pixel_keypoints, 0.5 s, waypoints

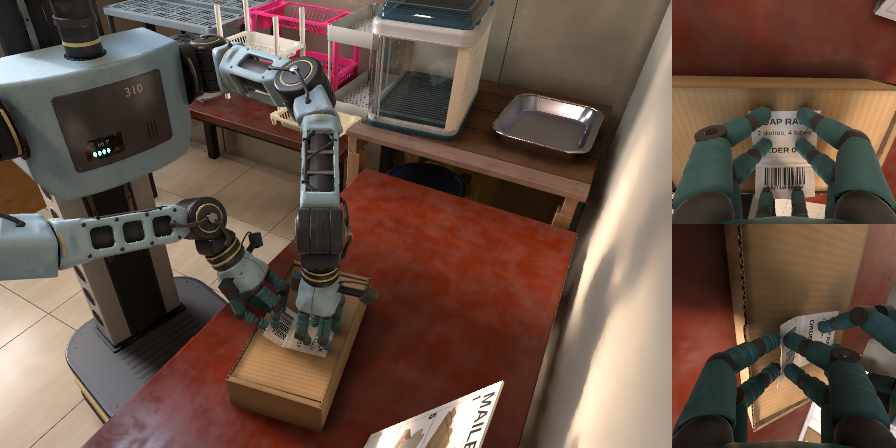R -109 160 847, 48 77 43, 85 -26 -46, 1, tips 18 -11 129, 19 7 128, -19 8 129, -19 -10 131. L -26 185 832, -1 79 61, -30 58 -76, 24, tips 18 20 131, 19 -20 131, -19 -20 131, -19 20 131. Base. Camera 1352, 2 -79 -61

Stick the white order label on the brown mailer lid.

R394557501424634506437630502t500496502i500506502m500506502r500497500 L485593510481678512488654507t501502501i500501500m500502500r500501500 B500500500
